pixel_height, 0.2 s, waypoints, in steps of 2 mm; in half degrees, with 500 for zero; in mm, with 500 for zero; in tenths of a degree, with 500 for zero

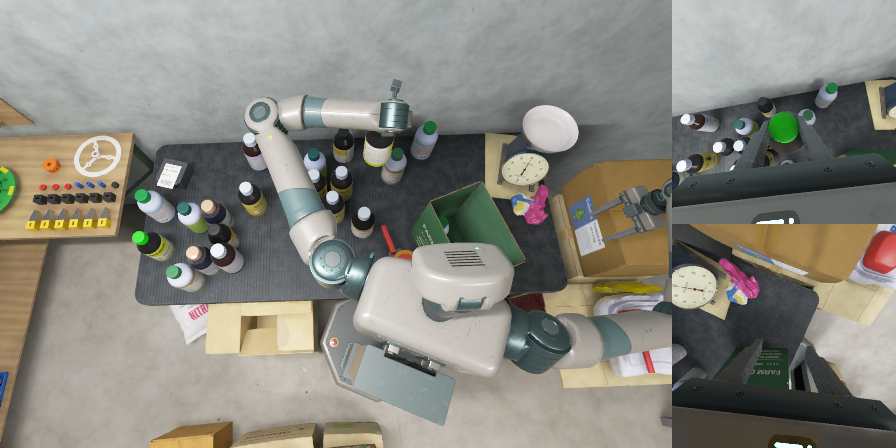R 848 1123 374, -17 98 -4, 21 0 -98, 80. L 132 980 676, 0 86 52, 100 0 -1, 49. Base. Camera 2279, -2 95 32, 100 2 0

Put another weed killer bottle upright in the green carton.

R601225578500500500500 L405129657500507499490 B500500500
